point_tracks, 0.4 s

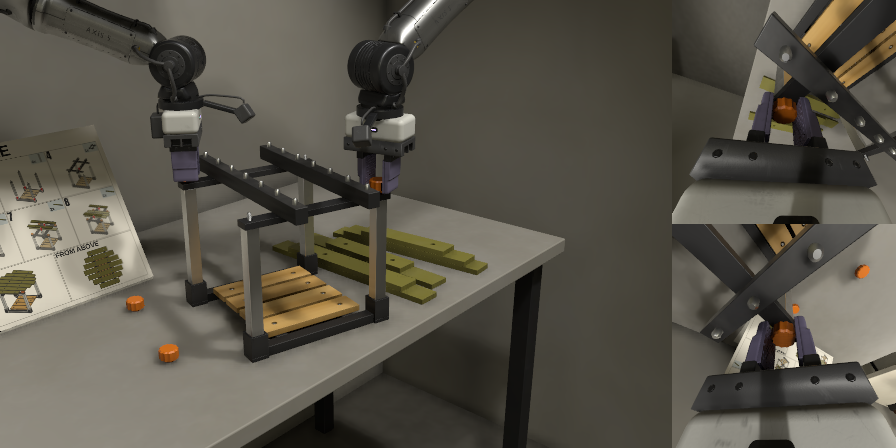R -240 -86 1232, 1 94 35, 10 34 -93, 27. L 65 -65 1171, 1 94 35, -88 -16 44, 27. Base. Camera 1317, -1 -94 -35
0: (179.7, 95.1, 1.191)
1: (186.6, 165.5, 1.254)
2: (184.3, 173.6, 1.211)
10: (379.1, 102.4, 1.129)
11: (364.1, 178.5, 1.181)
12: (391.9, 182.6, 1.161)
base: (0.000, 0.000, 0.000)

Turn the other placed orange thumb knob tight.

0: (179.7, 95.4, 1.191)
1: (186.9, 164.6, 1.261)
2: (183.9, 175.3, 1.204)
10: (379.2, 102.5, 1.129)
11: (360.0, 178.0, 1.184)
12: (396.8, 183.3, 1.157)
